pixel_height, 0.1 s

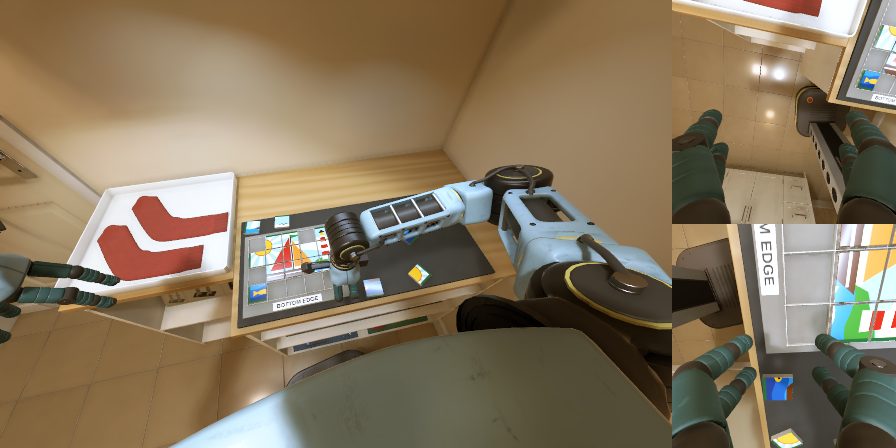R 17 557 212, -1 100 1, -17 -1 99, 57, tips 19 -37 131, 19 37 131, -19 37 131, -19 -37 131. L -421 349 93, 0 100 0, 93 0 37, 112, tips 19 66 131, 19 -66 131, -19 -66 131, -19 66 131. Base. Camera 631, 0 82 58, 100 0 0

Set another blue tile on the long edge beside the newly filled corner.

R366280065500502499501t500500500i500500500m500500500r500500500 L056305282500500500500 B500500500
